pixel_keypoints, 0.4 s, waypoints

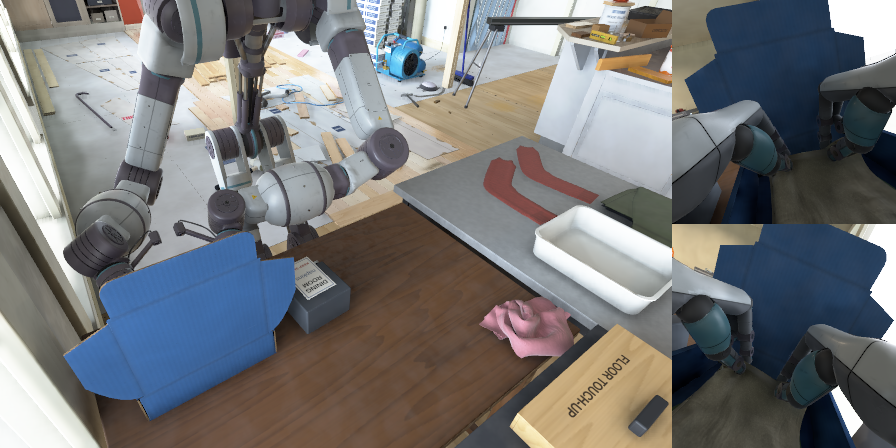R -293 236 766, 40 84 36, 52 11 -84, 0, tips 21 42 153, 25 63 154, 9 55 84. L -218 208 803, -8 99 7, -53 -11 84, 0, tips 21 -48 155, 24 -68 156, 9 -56 79. Base. Camera 736, 3 -79 -61

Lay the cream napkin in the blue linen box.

R316630509350700503352706503t501506498i501494498m500500500 L399584508394670504397675504t501484495i502515495m500500500 B500500500
